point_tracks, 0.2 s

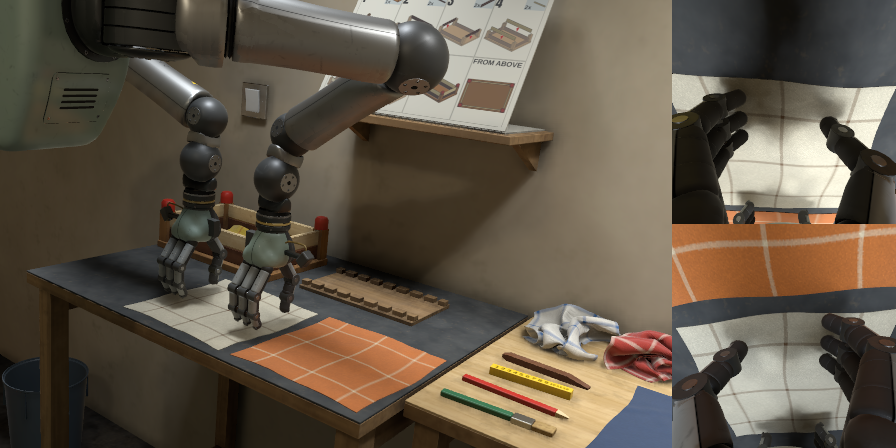R -122 150 1226, -10 97 24, -63 12 -77, 74, tips 0 -47 145, 23 45 147, 0 45 147, -23 45 146. L -270 109 1339, -10 97 24, 63 -13 77, 74, tips 0 47 145, 23 -45 147, 0 -45 147, -23 -45 147. Base. Camera 480, 9 -97 -24
0: (270.7, 242.8, 1.198)
1: (284.0, 303.0, 1.262)
2: (246.0, 314.8, 1.190)
3: (0.000, -0.047, 0.145)
4: (0.023, 0.045, 0.147)
5: (0.000, 0.045, 0.147)
6: (-0.023, 0.045, 0.146)
10: (197.0, 219.3, 1.310)
11: (212.7, 275.4, 1.375)
12: (174.1, 284.8, 1.303)
13: (0.000, 0.047, 0.145)
14: (0.023, -0.045, 0.147)
15: (0.000, -0.045, 0.147)
16: (-0.023, -0.045, 0.147)
base: (0.000, 0.000, 0.000)

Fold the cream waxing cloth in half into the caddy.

0: (269.0, 246.4, 1.197)
1: (282.5, 306.4, 1.261)
2: (244.2, 318.5, 1.188)
4: (0.023, 0.044, 0.147)
6: (-0.023, 0.044, 0.146)
10: (196.0, 222.4, 1.310)
11: (211.7, 278.6, 1.375)
12: (173.0, 288.0, 1.302)
15: (0.000, -0.045, 0.146)
